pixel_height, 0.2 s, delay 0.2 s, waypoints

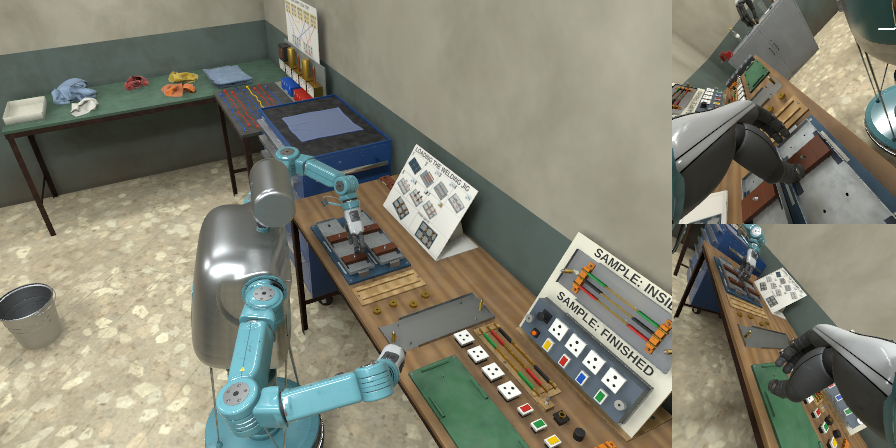R 101 1006 790, 12 97 23, 43 -26 87, 22, tips 15 29 124, 22 65 125, 4 65 125. L 27 1104 1431, 0 100 0, -35 0 94, 48, tips 15 -15 125, 21 -78 125, 4 -78 126. Base. Camera 1198, -2 57 82, 100 4 0

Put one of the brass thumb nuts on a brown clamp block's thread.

R391373192500498501501t500500500i500500500m500500500 L353242110500499500500t500501500i500499500m500500500 B500500500
